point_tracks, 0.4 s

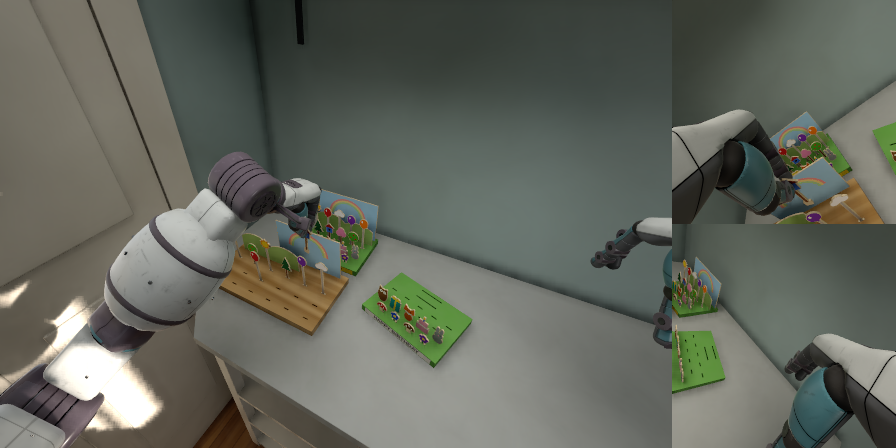R 444 102 462, 0 80 61, 13 -60 79, 119, tips 21 -14 152, 30 130 154, 6 130 155. L -71 8 706, -1 63 78, -43 70 -57, 0, tips 21 -48 153, 25 -65 155, 9 -55 79. Base. Head 7 37. Camera 685, 0 -79 -61
0: (686.9, 228.5, 0.389)
1: (664.9, 332.2, 0.407)
2: (605.5, 259.2, 0.517)
3: (0.021, -0.014, 0.152)
4: (0.030, 0.130, 0.154)
5: (0.006, 0.130, 0.155)
10: (299.7, 189.3, 0.612)
11: (301.9, 229.8, 0.700)
12: (306.2, 223.6, 0.711)
13: (0.021, -0.048, 0.153)
14: (0.025, -0.065, 0.155)
15: (0.009, -0.055, 0.079)
base: (0.000, 0.000, 0.000)
head: (0.127, 0.652)

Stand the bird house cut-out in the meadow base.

0: (686.9, 228.5, 0.390)
1: (664.7, 332.2, 0.408)
2: (605.4, 259.1, 0.517)
10: (350.3, 199.8, 0.603)
11: (347.1, 239.1, 0.691)
12: (351.2, 232.8, 0.702)
13: (0.023, -0.059, 0.149)
14: (0.027, -0.054, 0.151)
15: (0.009, -0.056, 0.079)
